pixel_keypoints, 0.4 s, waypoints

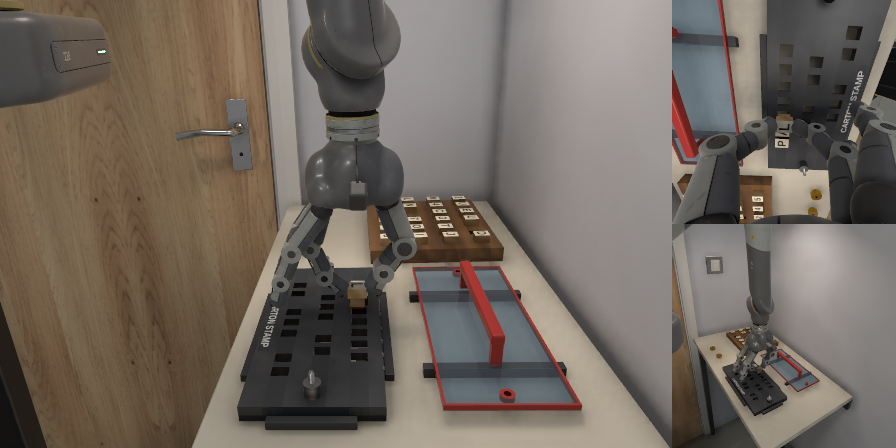R 26 69 622, 4 93 36, -100 2 5, 18, tips 0 -21 175, 30 94 176, 0 20 177, -30 98 175. Camera 354, -4 -93 -36

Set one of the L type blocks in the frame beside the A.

R518453504530590505512589503t500513495i500500500m500478491r500500500
